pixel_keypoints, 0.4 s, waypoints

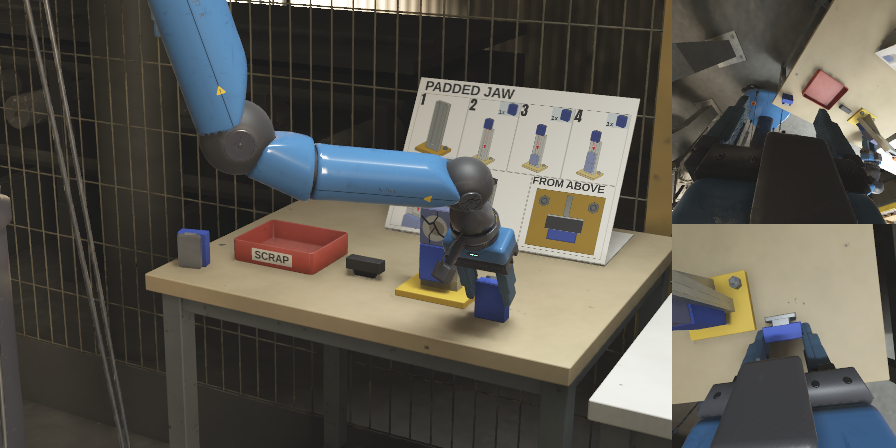R 231 100 1678, 24 69 68, 87 15 -47, 48. L -258 -339 1954, 0 95 31, 99 5 -16, 94. Base. Camera 1460, 0 -95 -31

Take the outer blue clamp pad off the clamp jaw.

R641516500624590503681607497 L350122500 B500500500
